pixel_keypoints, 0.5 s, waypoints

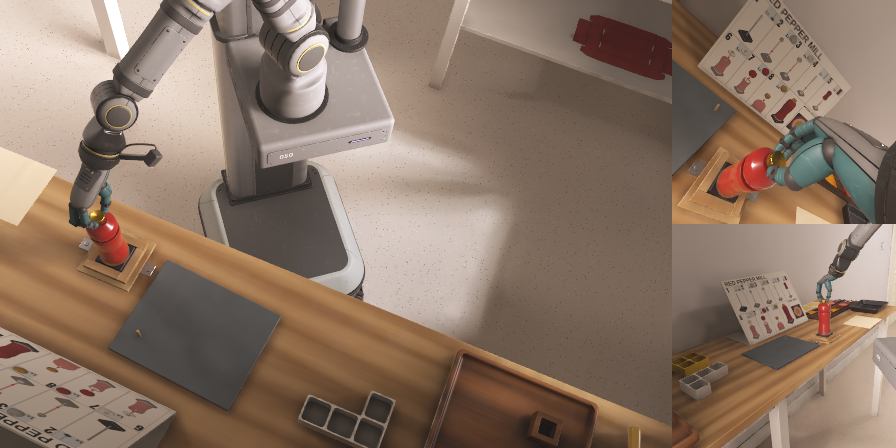R -410 -16 1207, -8 46 88, -58 70 -42, 17, tips 13 26 104, 20 55 105, 5 55 105. Base. Camera 1265, 8 -46 -88

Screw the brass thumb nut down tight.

R246431499268479496257490502t501516495i499490497m500491497 B500500500
